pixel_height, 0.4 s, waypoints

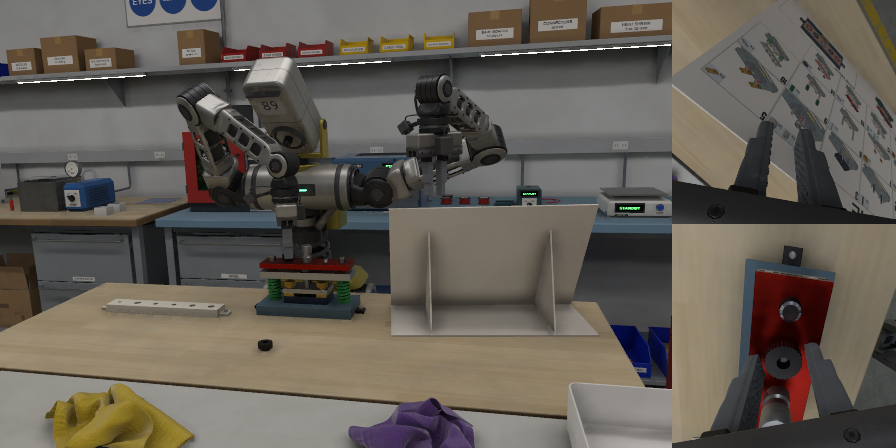R -127 324 1351, 0 100 0, -13 0 99, 35. L 203 171 1221, 0 100 0, 90 0 44, 19. Base. Camera 467, -1 19 98, 100 4 0

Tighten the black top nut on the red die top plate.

R287251143500393500500 L434189296 B500500500
